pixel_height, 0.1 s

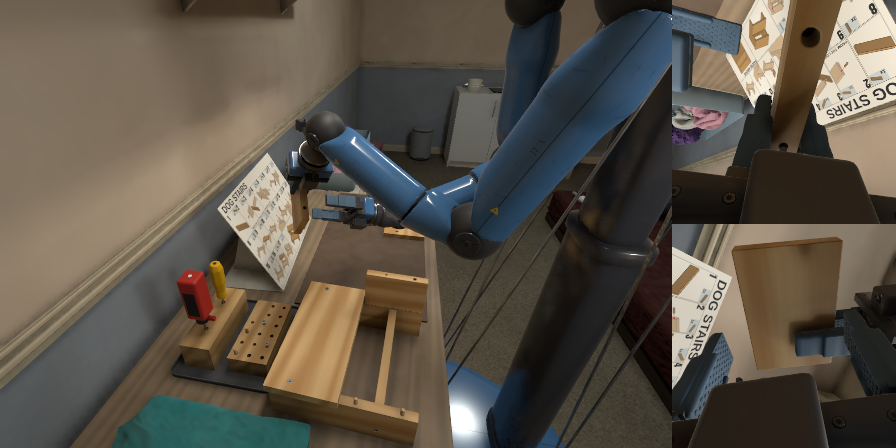R -32 413 760, -93 -26 -26, 37 -70 -62, 94. L -90 359 761, -31 78 55, -94 -19 -28, 22. Base. Camera 681, 0 52 85, 100 0 0

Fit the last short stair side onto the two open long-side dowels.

R327212268512490507500 L296201309496489491479 B500500500
